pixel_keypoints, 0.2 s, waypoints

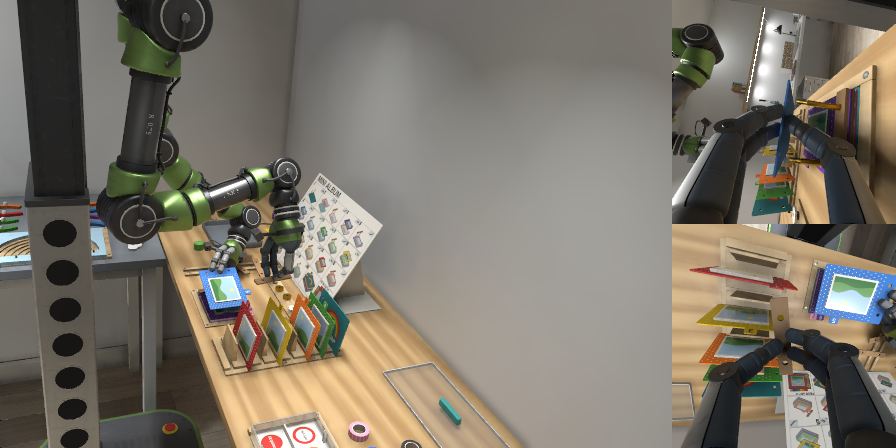R -146 117 1340, -28 85 45, -59 -52 61, 2, tips 0 -10 144, 12 10 146, -12 10 146. L -324 129 1539, -16 36 -92, -19 90 38, 0, tips 0 7 145, 12 -7 147, -12 -7 147. Base. Camera 1629, 12 -91 -39

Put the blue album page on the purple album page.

R450508500439575502436569499t500509496i500493497m500493497 L395544506380574506381564506t500492497i500508497m500509496 B500500500
